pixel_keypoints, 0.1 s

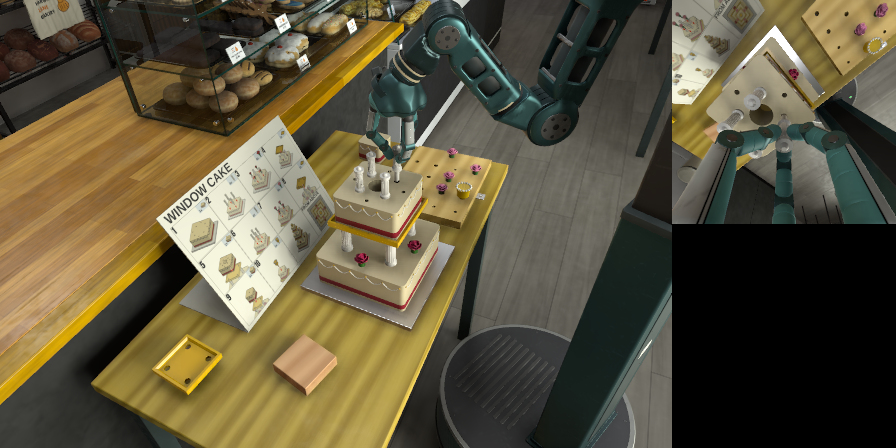R 115 -134 917, 7 76 65, 98 7 -19, 8, tips 0 -12 151, 11 6 152, -11 6 152. Base. Camera 782, -7 -76 -65

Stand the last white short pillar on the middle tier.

R561314509554400508565401509t500509495i488493493m513493493 B500500500
